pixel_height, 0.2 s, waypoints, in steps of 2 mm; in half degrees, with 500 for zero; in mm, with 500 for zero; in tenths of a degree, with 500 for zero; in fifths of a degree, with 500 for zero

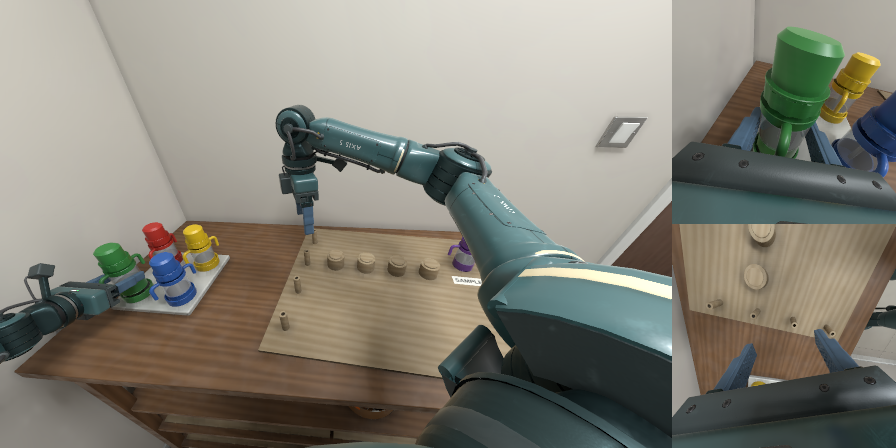R -75 288 450, 0 100 0, 32 0 -95, 80. L -541 434 406, 7 31 95, 100 1 -8, 57. Base. Head -35 34. Camera 1339, 0 56 83, 100 0 0

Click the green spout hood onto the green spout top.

R304218526 L127275451500500500491 B500500500 E500500
